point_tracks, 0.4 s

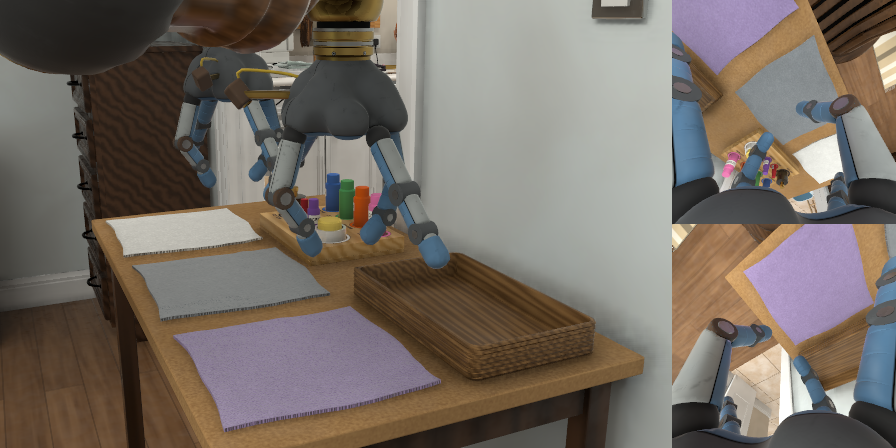R 7 10 782, 0 96 27, 82 -15 55, 52, tips 0 -37 178, 144 0 159, 0 35 178, -144 0 160. L -150 -75 1089, 0 96 27, -82 15 -55, 54, tips 0 37 179, 146 0 158, 0 -36 179, -143 0 160. Base. Camera 408, 0 -96 -27
0: (342.1, 118.2, 0.749)
1: (312.9, 238.6, 0.762)
2: (369.1, 227.5, 0.802)
3: (0.000, -0.037, 0.178)
4: (0.144, 0.000, 0.159)
5: (0.000, 0.035, 0.178)
6: (-0.144, 0.000, 0.160)
10: (228.6, 88.2, 1.057)
11: (208.8, 174.5, 1.069)
12: (254.1, 168.5, 1.109)
13: (0.000, 0.037, 0.179)
14: (0.146, 0.000, 0.158)
15: (0.000, -0.036, 0.179)
16: (-0.143, 0.000, 0.160)
base: (0.000, 0.000, 0.000)

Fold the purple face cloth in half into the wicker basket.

0: (341.2, 127.3, 0.750)
1: (311.0, 247.7, 0.761)
2: (369.2, 235.7, 0.803)
3: (0.000, -0.037, 0.179)
4: (0.146, 0.000, 0.157)
5: (0.000, 0.037, 0.179)
6: (-0.147, 0.000, 0.157)
10: (231.1, 93.0, 1.047)
11: (210.7, 180.0, 1.059)
12: (257.1, 173.7, 1.100)
15: (0.000, -0.038, 0.179)
16: (-0.147, 0.000, 0.157)
